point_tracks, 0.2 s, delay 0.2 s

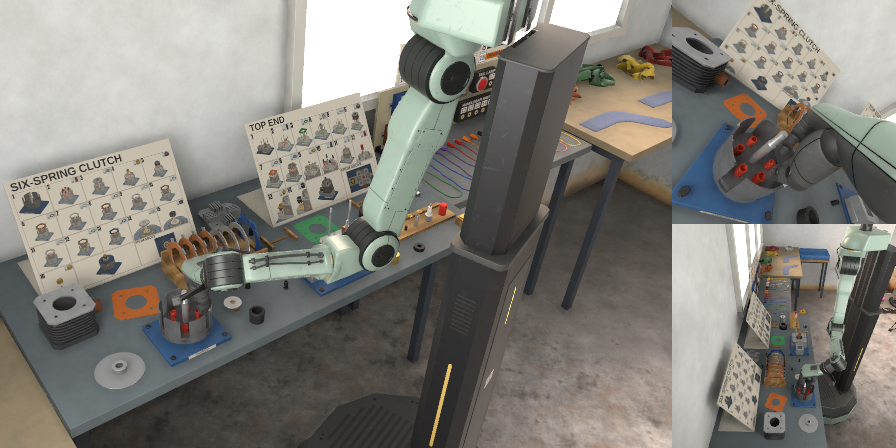R -311 177 1601, -9 70 71, -46 -66 60, 6, tips 20 38 149, 21 75 151, 8 52 83, -13 50 76. Base. Camera 1178, 8 -81 -58
0: (195.6, 266.0, 1.515)
1: (200.4, 304.9, 1.593)
2: (196.4, 296.5, 1.608)
3: (0.020, 0.038, 0.149)
4: (0.021, 0.075, 0.151)
5: (0.008, 0.052, 0.083)
6: (-0.013, 0.050, 0.076)
base: (0.000, 0.000, 0.000)

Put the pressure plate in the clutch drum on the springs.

0: (188.2, 249.4, 1.478)
1: (193.8, 292.9, 1.549)
2: (187.6, 280.4, 1.573)
3: (0.020, 0.028, 0.149)
4: (0.020, 0.084, 0.150)
5: (0.008, 0.053, 0.088)
6: (-0.013, 0.049, 0.079)
